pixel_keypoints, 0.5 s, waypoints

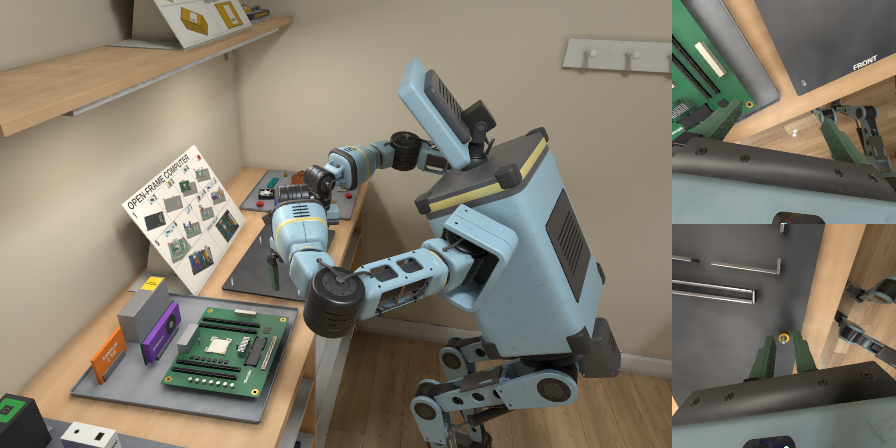R -51 58 1406, -2 87 49, 99 -5 14, 24. L -97 127 1146, -1 87 49, 78 -30 55, 110. Base. Camera 786, 2 -87 -50

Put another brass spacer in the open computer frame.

R507435524499489523513488523 L458513500 B500500500
